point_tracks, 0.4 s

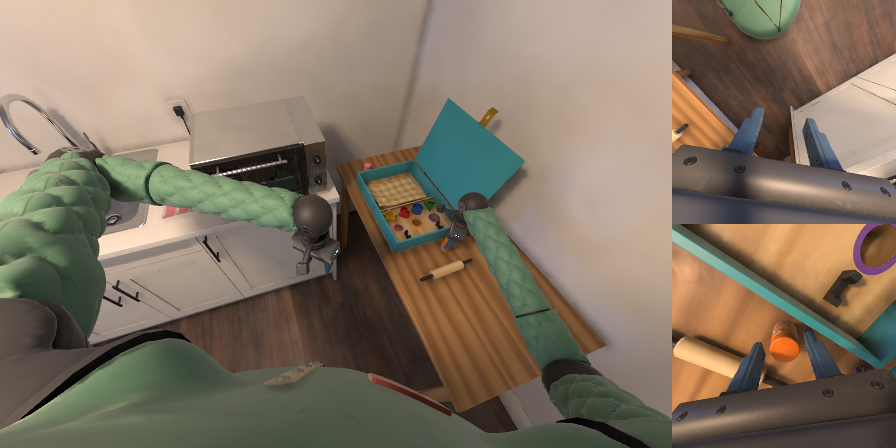R 442 65 968, 0 60 80, 45 -71 54, 50. L -49 109 679, 0 60 80, -89 -37 28, 50. Base. Camera 871, 0 -60 -80
0: (460.7, 221.1, 0.872)
1: (446.3, 246.6, 0.949)
2: (449.9, 233.1, 0.987)
10: (314.1, 238.7, 0.583)
11: (306.3, 257.6, 0.689)
12: (328.4, 268.2, 0.669)
base: (0.000, 0.000, 0.000)

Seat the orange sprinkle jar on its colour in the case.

0: (459.9, 221.9, 0.876)
1: (446.3, 244.8, 0.960)
2: (448.7, 236.0, 0.984)
10: (314.1, 238.8, 0.583)
11: (306.3, 257.6, 0.689)
12: (328.4, 268.3, 0.669)
